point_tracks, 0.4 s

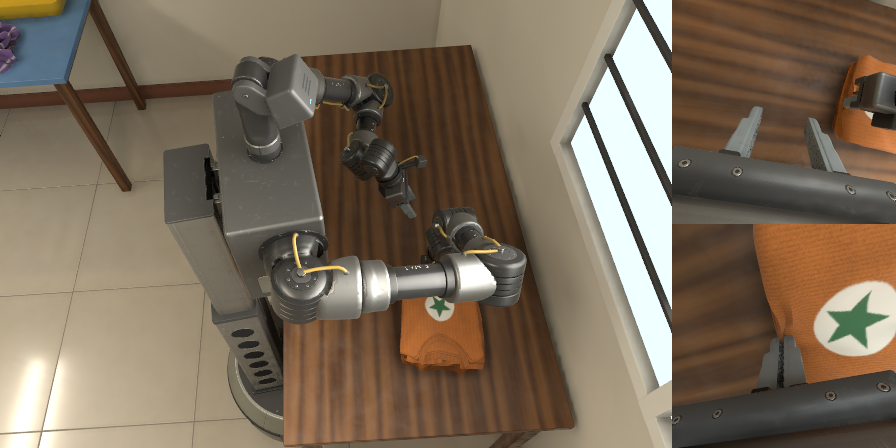R 269 153 1502, 4 53 85, -5 85 -52, 3. L 203 -51 1486, 48 53 70, -4 81 -59, 50. Base. Camera 1427, -4 -53 -85
0: (438.1, 258.0, 1.400)
1: (432.7, 274.8, 1.508)
2: (433.1, 282.5, 1.496)
10: (391.8, 178.2, 1.402)
11: (410.4, 214.5, 1.465)
12: (409.3, 194.1, 1.507)
base: (0.000, 0.000, 0.000)

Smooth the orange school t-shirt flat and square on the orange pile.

0: (438.1, 257.2, 1.404)
1: (432.6, 272.3, 1.515)
2: (433.1, 283.5, 1.497)
